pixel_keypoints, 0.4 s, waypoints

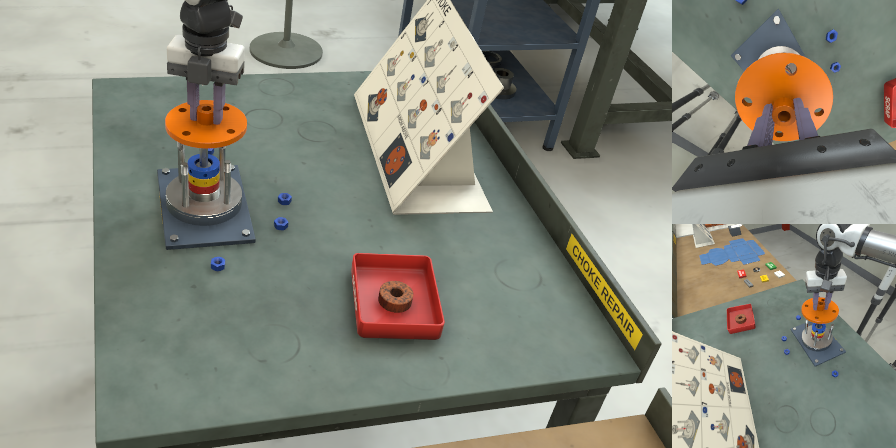R -210 -179 1310, -9 78 62, 98 18 -7, 28. Base. Camera 896, 10 -78 -62

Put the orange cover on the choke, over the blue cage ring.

R367232505361330503374334505 B501500500
